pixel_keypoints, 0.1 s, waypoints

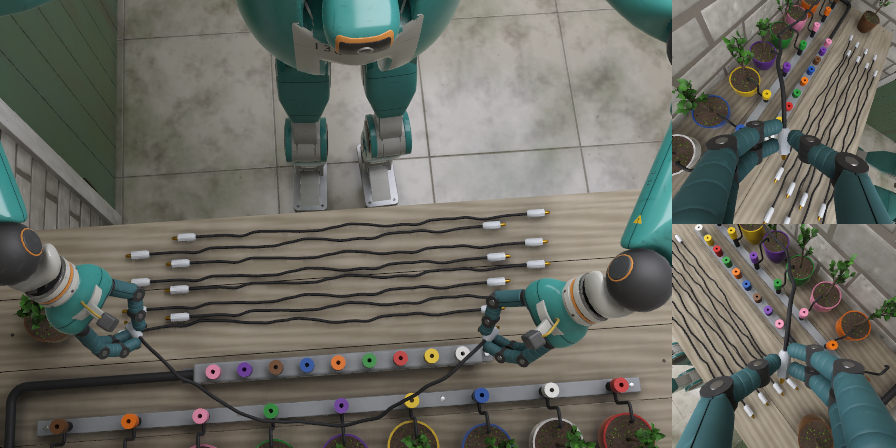R -278 146 991, 37 48 79, -54 81 -24, 6, tips 0 -11 144, 12 12 146, -12 11 147. L 214 153 992, -55 38 74, -52 -85 5, 5, tips 0 12 144, 12 -10 146, -12 -11 146. Base. Camera 1221, 0 -27 -96

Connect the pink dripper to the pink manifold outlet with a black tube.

R240601511306659496296676498t500523488i500482492m500479490 L661625520585660498592679500t500468480i500525486m500527486 B500500500
